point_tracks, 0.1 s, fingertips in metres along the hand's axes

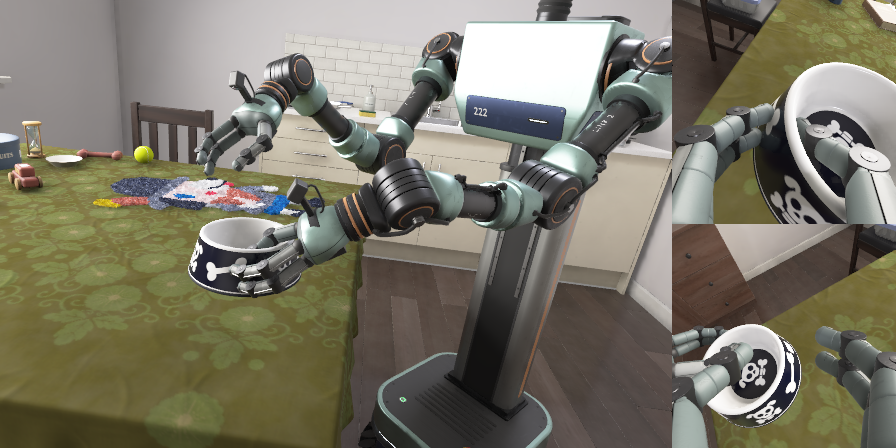R -176 -96 674, -38 75 -53, -86 -8 50, 51, tips 0 -35 145, 12 33 146, -12 34 146. L -122 58 585, -90 41 15, -10 -52 85, 17, tips 0 13 145, 12 -16 146, -12 -25 146. Camera 417, 10 -93 -34
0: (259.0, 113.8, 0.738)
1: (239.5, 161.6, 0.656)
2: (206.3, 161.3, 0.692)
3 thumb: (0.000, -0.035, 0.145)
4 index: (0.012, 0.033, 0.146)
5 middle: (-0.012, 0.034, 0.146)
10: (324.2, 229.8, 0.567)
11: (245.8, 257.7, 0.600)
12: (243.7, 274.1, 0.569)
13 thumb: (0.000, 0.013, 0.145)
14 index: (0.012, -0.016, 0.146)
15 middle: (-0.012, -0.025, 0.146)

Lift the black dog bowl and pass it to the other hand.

0: (259.1, 113.7, 0.737)
1: (239.8, 161.6, 0.656)
2: (206.3, 161.2, 0.692)
4 index: (0.012, 0.034, 0.146)
10: (323.4, 209.6, 0.560)
11: (244.4, 240.4, 0.591)
12: (242.5, 249.7, 0.572)
13 thumb: (0.000, -0.008, 0.133)
14 index: (0.012, 0.001, 0.140)
15 middle: (-0.012, -0.008, 0.141)
